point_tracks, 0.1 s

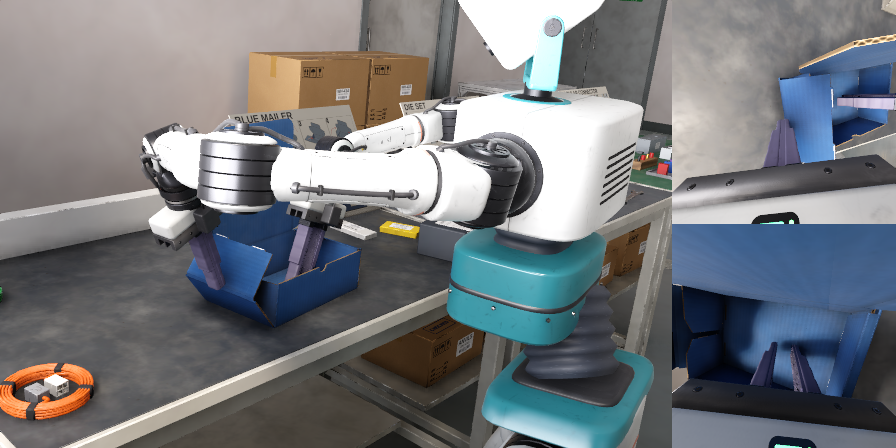R -76 109 1388, -28 96 2, 53 14 84, 26. L -202 94 1196, 17 79 58, 57 -56 60, 0. Base. Camera 1350, 7 -95 -30
0: (313.4, 219.8, 1.386)
1: (289.2, 278.1, 1.369)
2: (302.6, 279.9, 1.407)
10: (194.3, 222.2, 1.126)
11: (218.5, 275.6, 1.202)
12: (210.5, 282.8, 1.190)
base: (0.000, 0.000, 0.000)

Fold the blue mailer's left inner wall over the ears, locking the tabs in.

0: (313.0, 227.6, 1.392)
1: (289.1, 285.9, 1.374)
2: (302.7, 287.5, 1.412)
10: (205.9, 217.9, 1.148)
11: (230.6, 268.8, 1.226)
12: (222.9, 276.2, 1.215)
